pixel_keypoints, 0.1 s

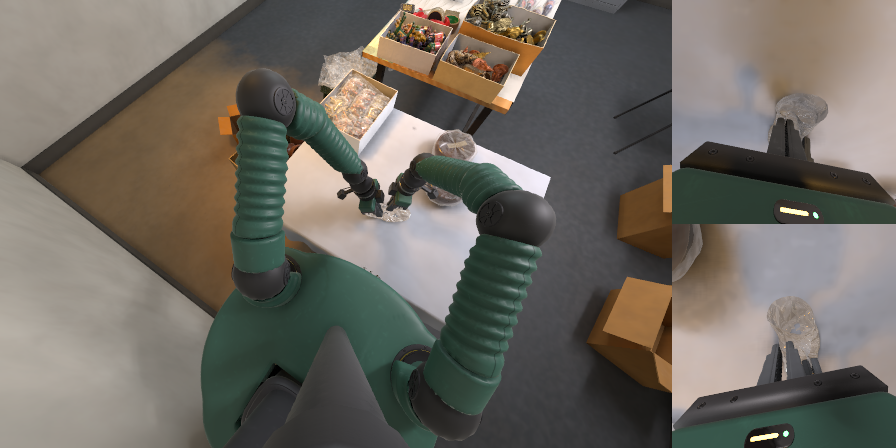R 207 -68 853, -13 34 93, -20 91 -36, 10. L 161 -42 840, 42 40 81, 20 -92 35, 2. Camera 787, 0 -36 -93

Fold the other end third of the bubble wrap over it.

R566452502553471500553477504 L532458505542480502541484506
